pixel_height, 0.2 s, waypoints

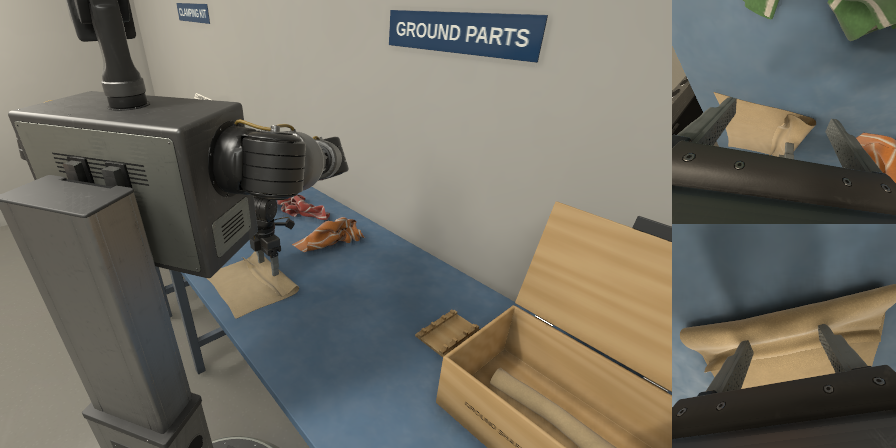R -228 762 1076, 0 100 0, 61 0 -79, 80. L -397 718 1218, 26 91 -33, 79 0 62, 110. Base. Camera 803, -1 49 87, 100 1 0

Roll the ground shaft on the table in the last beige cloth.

R271263040500500500500 L223230085 B500500500
